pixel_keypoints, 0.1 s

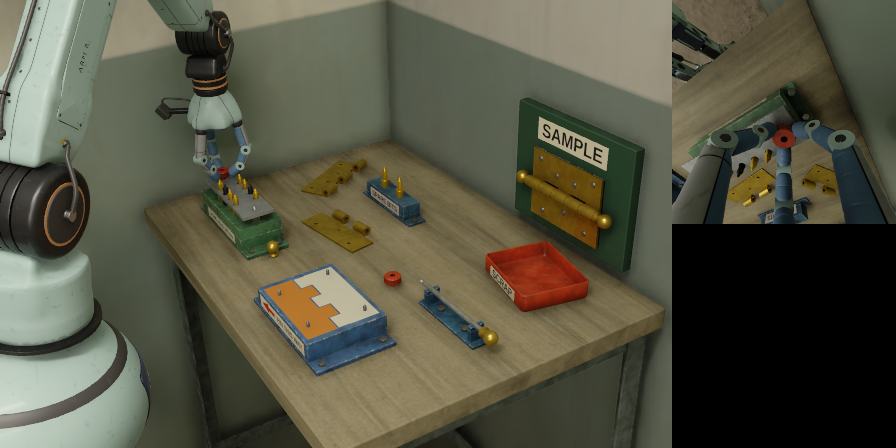R -206 -99 1517, 6 87 49, 55 -43 71, 21, tips 0 -18 146, 16 10 146, -16 9 146. Base. Camera 728, -6 -87 -49

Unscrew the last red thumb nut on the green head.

R377323500384421502387412498t500510496i487492493m512493494 B500500500
